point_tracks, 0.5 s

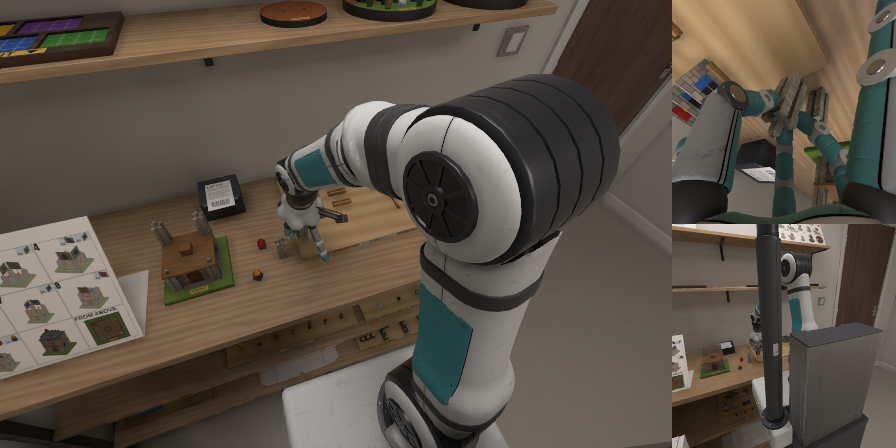R -91 5 793, -10 40 91, -94 26 -21, 21, tips 0 -20 146, 102 -33 138, 10 15 146, -10 14 146, -102 -33 138. Base. Head -18 49. Camera 717, 0 -65 -76
0: (299.5, 203.9, 0.683)
1: (307.6, 223.0, 0.797)
2: (292.3, 227.0, 0.789)
3: (0.000, -0.020, 0.146)
4: (0.102, -0.033, 0.138)
5: (0.010, 0.015, 0.146)
6: (-0.010, 0.014, 0.146)
7: (-0.102, -0.033, 0.138)
base: (0.000, 0.000, 0.000)
head: (-0.309, 0.862)

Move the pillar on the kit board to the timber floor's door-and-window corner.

0: (248.8, 197.8, 0.616)
1: (262.4, 220.4, 0.728)
2: (251.5, 223.2, 0.723)
3: (0.000, -0.009, 0.140)
4: (0.099, -0.032, 0.141)
5: (0.007, 0.006, 0.142)
6: (-0.007, 0.006, 0.142)
7: (-0.090, -0.029, 0.145)
head: (-0.306, 0.861)
